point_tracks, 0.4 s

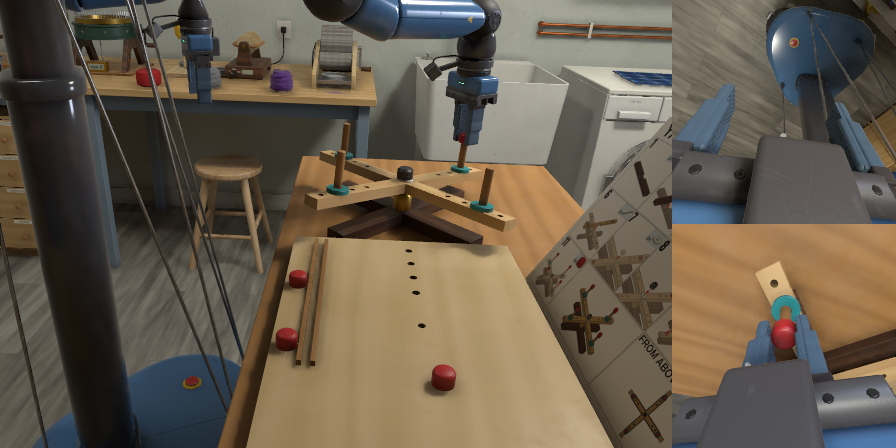R 260 -175 1124, -2 90 43, 47 39 -80, 24. L -295 -284 1218, -3 91 42, 39 40 -83, 94. Base. Camera 438, 3 -91 -42
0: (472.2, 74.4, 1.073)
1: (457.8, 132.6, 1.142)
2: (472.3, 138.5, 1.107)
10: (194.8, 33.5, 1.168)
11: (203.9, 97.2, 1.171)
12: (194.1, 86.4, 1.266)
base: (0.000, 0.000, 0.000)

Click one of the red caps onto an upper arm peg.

0: (472.0, 71.6, 1.069)
1: (460.7, 131.8, 1.128)
2: (467.2, 134.4, 1.112)
10: (195.7, 33.4, 1.168)
11: (204.8, 97.1, 1.171)
12: (194.9, 86.3, 1.266)
